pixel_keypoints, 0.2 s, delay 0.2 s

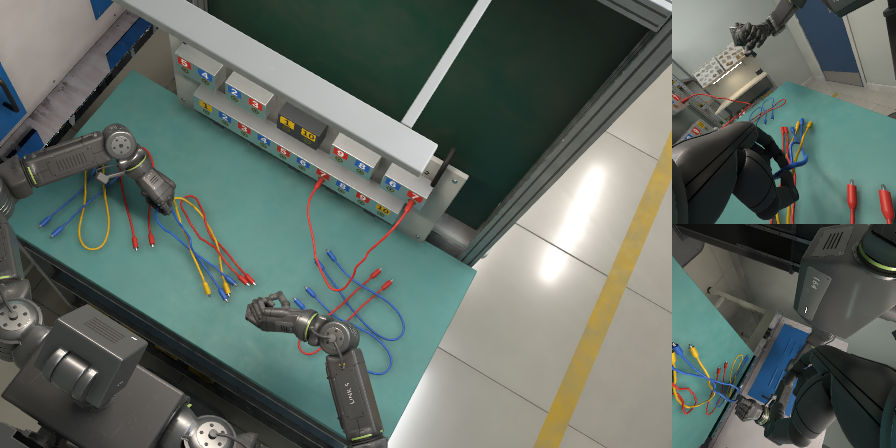R -156 154 1495, -43 -64 63, -90 35 -26, 14, tips 14 21 90, 14 58 92, 5 37 62, -8 34 56, -18 32 50. L -414 -32 1679, -8 53 84, -85 -48 23, 0, tips 15 -30 90, 16 -44 92, 5 -38 52, -8 -36 47, -18 -35 43. Base. Camera 1710, 13 -37 -92

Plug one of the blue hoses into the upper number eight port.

R447671500434602500417613499t500500500i499500500m500500500r500500500l500500500 L321417437335467438343471436t502484491i502514490m500500500r500500500l501501501 B500500500
